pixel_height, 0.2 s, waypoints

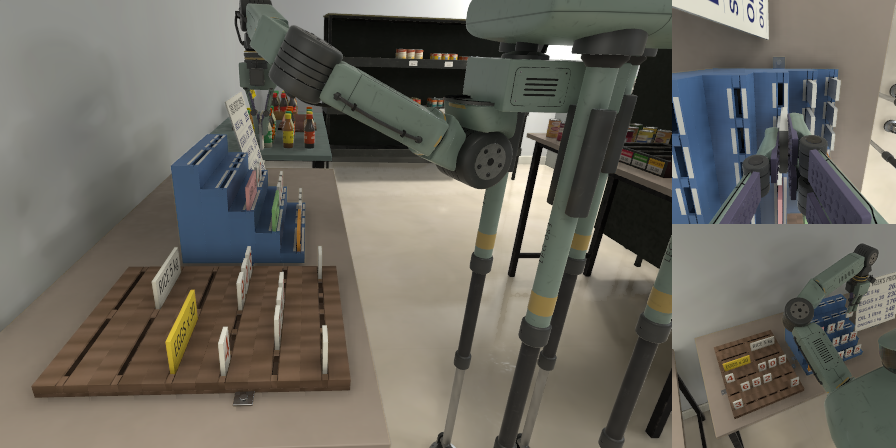R -178 184 1047, 1 100 -1, 100 -1 6, 5. Base. Camera 400, 1 38 92, 100 -3 0

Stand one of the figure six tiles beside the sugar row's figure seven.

R259139181501500501495 B500500500
